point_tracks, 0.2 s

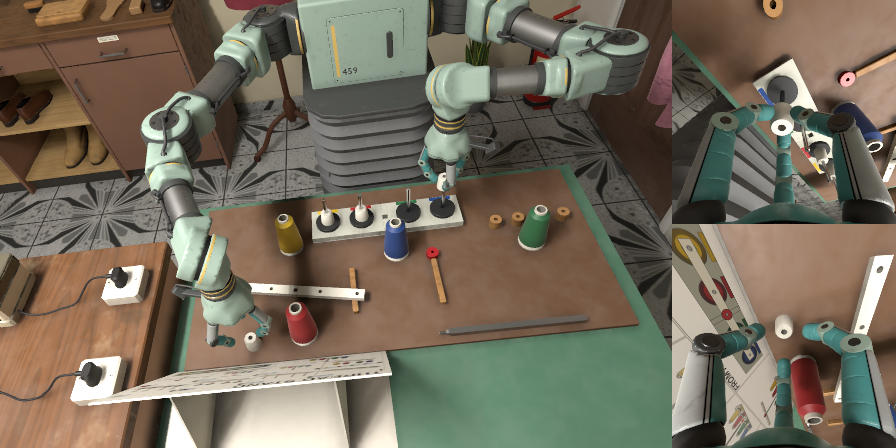R -179 201 906, 11 63 77, 67 -62 41, 50, tips 0 -33 147, 28 16 146, -29 17 147. L 237 -97 1026, 11 64 76, 5 76 -65, 23, tips 0 17 146, 18 -11 146, -18 -10 146. Base. Camera 878, -12 -64 -76
0: (223.9, 295.3, 0.814)
1: (228.5, 340.3, 0.892)
2: (255.6, 314.5, 0.921)
3: (0.000, -0.033, 0.147)
4: (0.028, 0.016, 0.146)
5: (-0.029, 0.017, 0.147)
10: (447.3, 135.9, 0.935)
11: (445.6, 185.6, 1.013)
12: (441.7, 171.9, 1.040)
13: (0.000, 0.017, 0.146)
14: (0.018, -0.011, 0.146)
15: (-0.018, -0.010, 0.146)
base: (0.000, 0.000, 0.000)

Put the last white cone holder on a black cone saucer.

0: (228.0, 300.7, 0.829)
1: (233.7, 343.3, 0.908)
2: (257.5, 320.5, 0.933)
3: (0.000, -0.028, 0.147)
4: (0.025, 0.014, 0.146)
5: (-0.025, 0.015, 0.147)
10: (446.9, 141.7, 0.947)
11: (444.6, 188.1, 1.029)
12: (442.0, 179.0, 1.047)
13: (0.000, 0.010, 0.143)
14: (0.008, -0.006, 0.142)
15: (-0.008, -0.005, 0.142)
